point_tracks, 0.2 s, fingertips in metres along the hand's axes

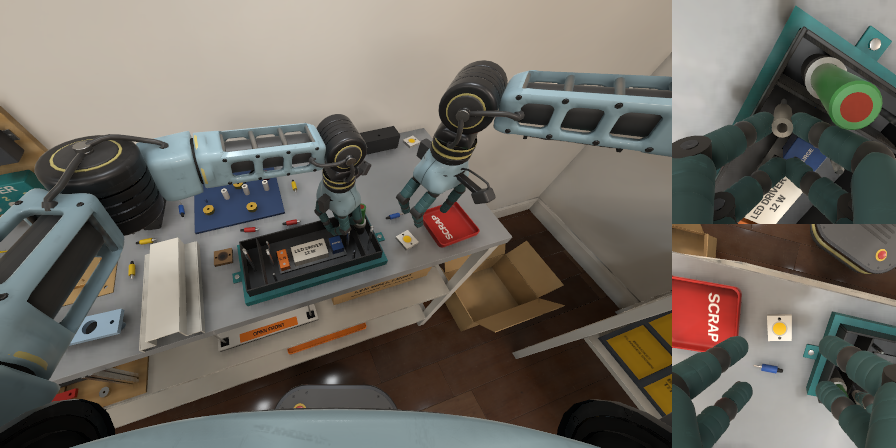R 171 -31 527, 0 57 82, -85 43 -30, 47, tips 19 -32 131, 19 32 131, -19 32 131, -19 -32 131. L 3 -1 615, -2 57 82, 74 56 -37, 8, tips 18 11 130, 19 -13 131, -19 -4 130, -19 7 130. Base. Head 0 55. Camera 1366, 0 -57 -82
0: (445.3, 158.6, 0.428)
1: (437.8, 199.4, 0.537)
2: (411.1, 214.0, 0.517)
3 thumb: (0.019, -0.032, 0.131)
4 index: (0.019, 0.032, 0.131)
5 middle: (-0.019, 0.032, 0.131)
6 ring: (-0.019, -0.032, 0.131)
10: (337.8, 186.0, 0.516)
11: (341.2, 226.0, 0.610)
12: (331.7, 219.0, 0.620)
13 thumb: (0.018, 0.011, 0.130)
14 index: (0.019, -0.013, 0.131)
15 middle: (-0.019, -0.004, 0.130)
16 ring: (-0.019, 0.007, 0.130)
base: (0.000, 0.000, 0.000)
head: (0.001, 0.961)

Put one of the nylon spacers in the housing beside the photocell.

0: (445.3, 158.6, 0.428)
1: (438.0, 199.3, 0.537)
2: (411.0, 214.1, 0.516)
3 thumb: (0.019, -0.033, 0.131)
10: (337.7, 185.9, 0.516)
11: (341.0, 225.9, 0.610)
12: (331.9, 219.1, 0.620)
13 thumb: (0.018, 0.012, 0.130)
14 index: (0.019, -0.014, 0.131)
15 middle: (-0.019, -0.005, 0.130)
16 ring: (-0.019, 0.008, 0.130)
